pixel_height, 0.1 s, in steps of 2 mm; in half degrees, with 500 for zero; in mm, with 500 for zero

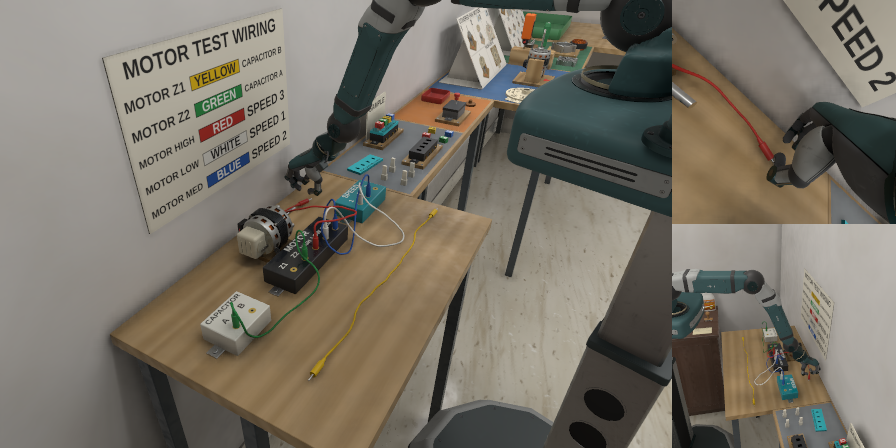R -78 622 1065, 4 100 6, -85 0 53, 10, tips 17 29 107, 18 65 108, 6 44 74. Camera 1492, 0 56 83, 100 0 0

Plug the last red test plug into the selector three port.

R304192435500500500501t500497499i500497499m500499499
